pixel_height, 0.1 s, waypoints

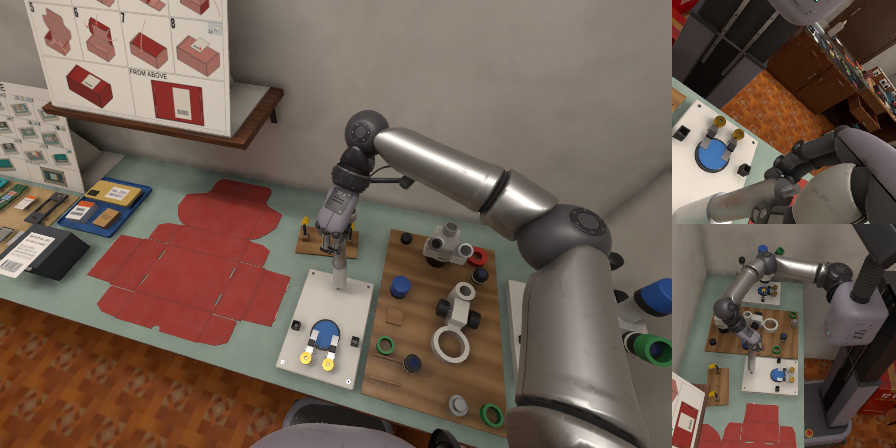R 5 448 283, 0 100 0, -55 0 -84, 18, tips 13 23 105, 20 52 106, 6 53 106, -9 36 47. Base. Camera 682, 0 81 59, 100 0 0

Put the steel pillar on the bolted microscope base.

R338243228500495500485t502522493i498488495m498489495r500500500 B500500501
